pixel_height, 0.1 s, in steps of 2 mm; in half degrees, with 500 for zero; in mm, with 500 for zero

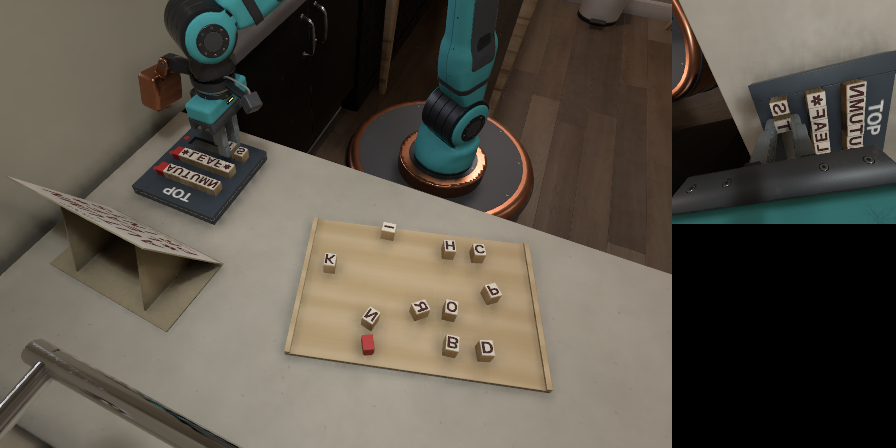R -190 539 603, 0 100 0, -41 0 -91, 21. Camera 1363, 1 79 61, 100 -2 0

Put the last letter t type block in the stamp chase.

R230147409500500500479
